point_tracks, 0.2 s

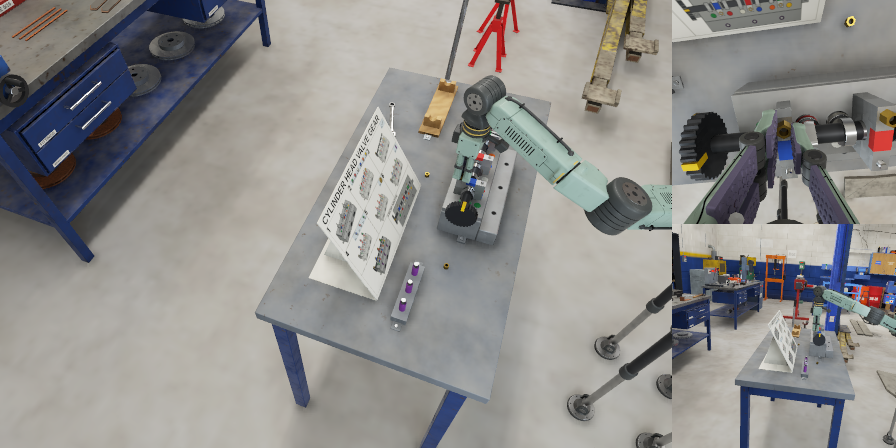R 335 -136 1253, 2 61 80, 48 -71 52, 12. Base. Camera 1107, -3 -60 -80
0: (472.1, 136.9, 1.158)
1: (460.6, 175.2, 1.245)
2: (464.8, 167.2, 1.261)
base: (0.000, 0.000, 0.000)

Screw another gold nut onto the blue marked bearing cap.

0: (472.0, 137.1, 1.157)
1: (458.5, 173.5, 1.248)
2: (466.6, 169.3, 1.257)
